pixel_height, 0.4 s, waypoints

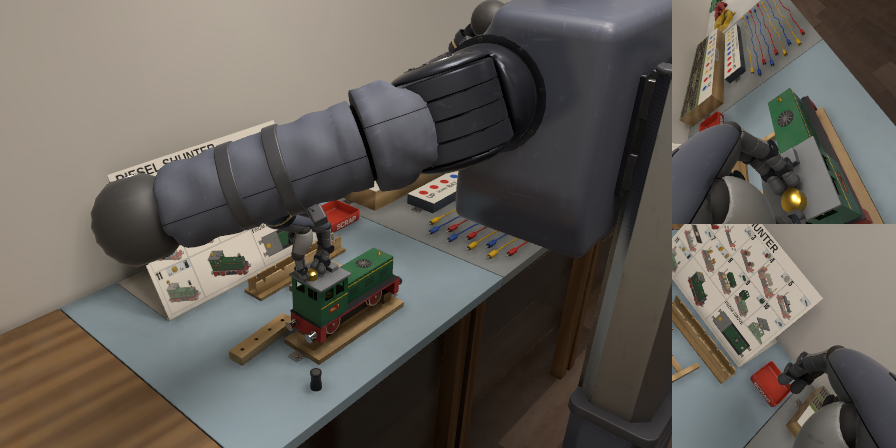R 183 442 1260, 0 100 0, -93 0 37, 78, tips 15 0 124, 24 93 126, 7 93 126, -10 40 66, -21 39 59. L -40 606 951, 1 100 1, -60 1 -80, 20, tips 15 -29 124, 24 -63 126, 6 -64 125, -10 -40 66, -21 -39 60. Base. Camera 774, 0 48 88, 100 0 0

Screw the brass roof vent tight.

R425117332500499500501t500499500i500500500m500500500r500500499l500500500 L310271164499495501482t501494499i500506499m500505499r500500500l500500500 B500500500
